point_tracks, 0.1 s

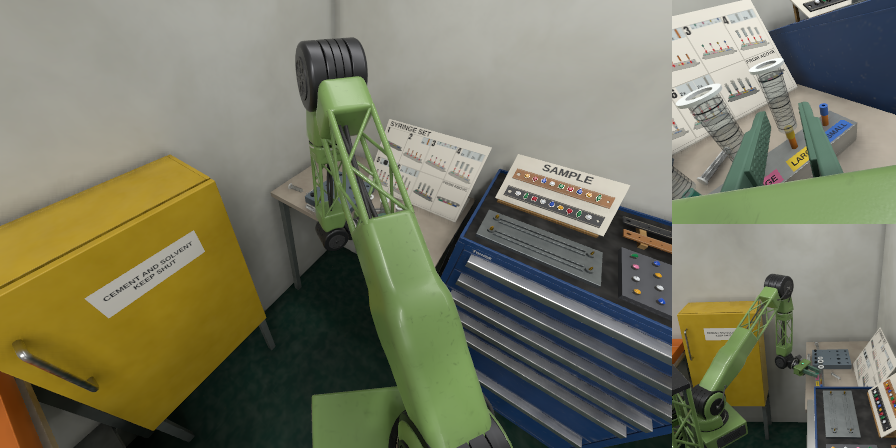R 209 -18 946, 92 -20 32, 37 65 -66, 33. Base. Head -5 44. Camera 742, 0 -72 -69
0: (364.1, 224.6, 0.907)
1: (390.6, 213.1, 0.963)
2: (398.3, 222.7, 0.928)
base: (0.000, 0.000, 0.000)
head: (-0.090, 0.768)

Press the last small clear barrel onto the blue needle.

0: (354.9, 226.0, 0.909)
1: (384.3, 214.3, 0.953)
2: (390.7, 226.7, 0.918)
